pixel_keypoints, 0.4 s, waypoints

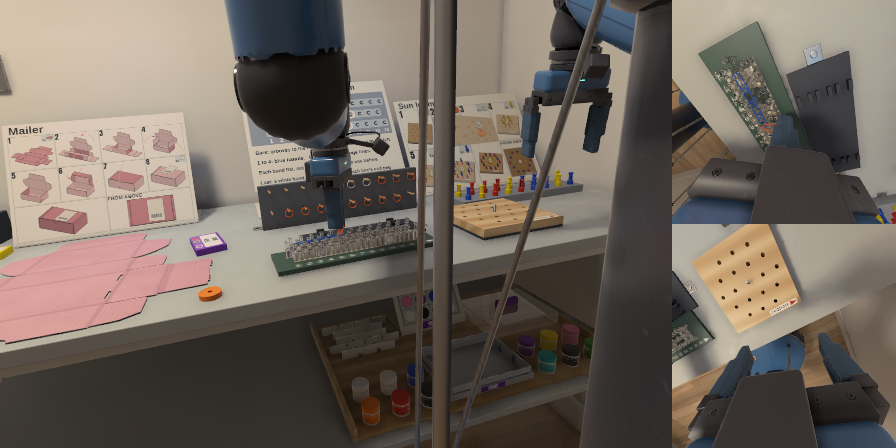R 380 -131 638, 9 91 42, 100 -7 -4, 94. L 1 -4 694, 8 96 28, 27 -29 92, 0. Base. Camera 250, -8 -96 -28

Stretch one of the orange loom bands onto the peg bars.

R733271501687388500755380501 L496397507506492504499497510 B500500500
